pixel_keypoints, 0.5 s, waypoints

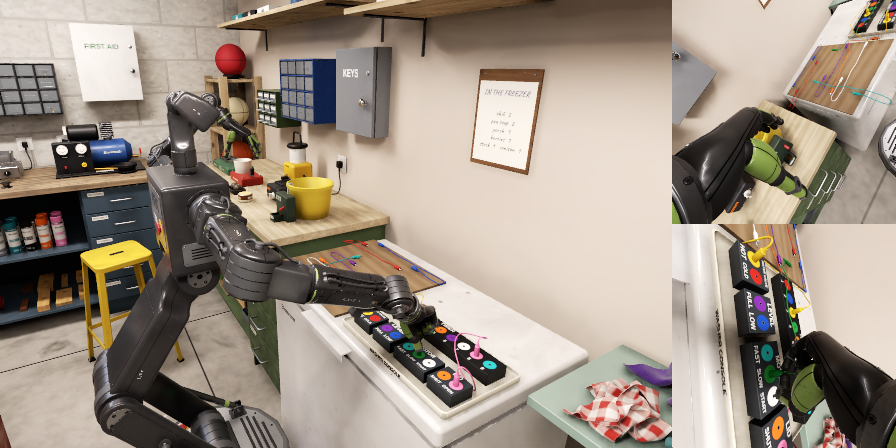R 201 288 1015, 35 91 23, 26 -33 91, 0, tips 16 36 104, 20 54 106, 7 44 70, -10 40 62, -21 39 56. L -360 -263 1646, -1 94 34, -100 -1 0, 96, tips 15 12 123, 21 -106 124, 4 -106 125, -13 -107 122, -28 -104 102. Base. Camera 686, 0 -94 -34

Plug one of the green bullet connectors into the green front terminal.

R570625507582696505583688506t502506499i500493499m500500499r500500500l500500500 L404348500391396500422396500 B500500500
